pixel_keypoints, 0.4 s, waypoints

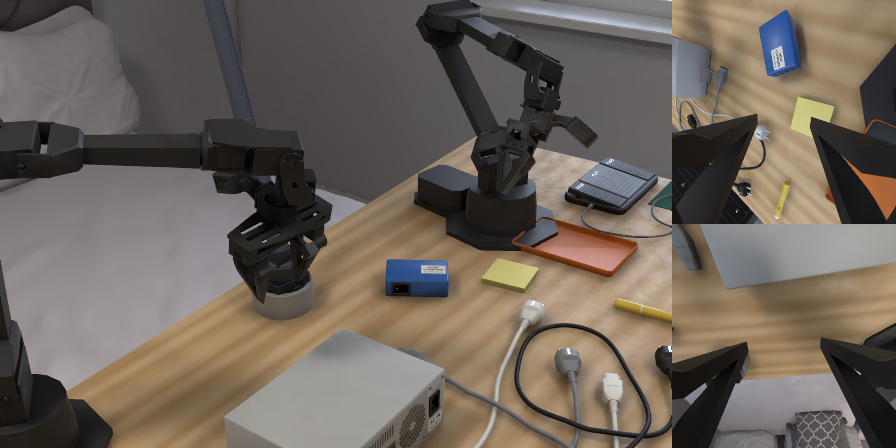R -77 78 1221, -10 80 59, -68 38 -63, 66. L 280 -61 1521, -31 95 5, 31 5 95, 48. Camera 817, -3 -89 -46

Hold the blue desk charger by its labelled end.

R446493508452587505404616503 L653391489640493501609485519
